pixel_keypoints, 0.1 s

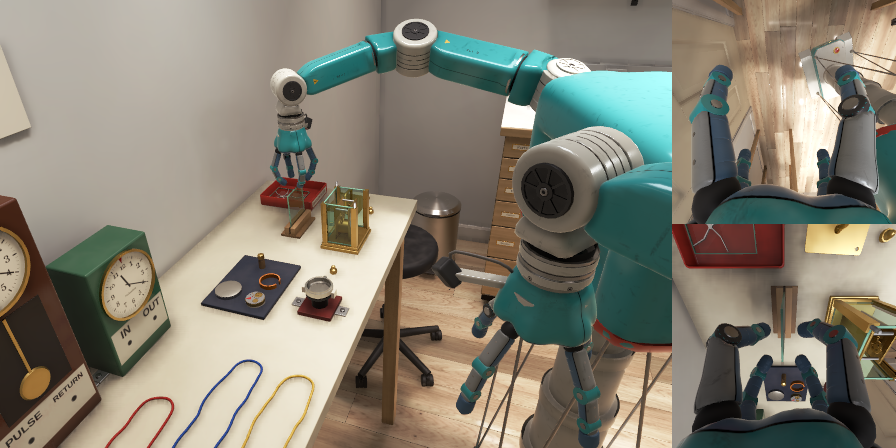R -96 -109 1116, 3 86 51, 42 45 -79, 44, tips 0 -29 123, 29 0 123, 0 28 123, -28 0 123. L 188 149 462, 4 86 51, -40 -45 80, 126, tips 0 73 123, 73 0 123, 0 -73 123, -73 0 123. Base. Camera 604, -3 -86 -51

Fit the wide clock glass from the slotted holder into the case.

R455363503454428500463442506t500508500i491500500m500494500r508500500 L713579499 B500500500
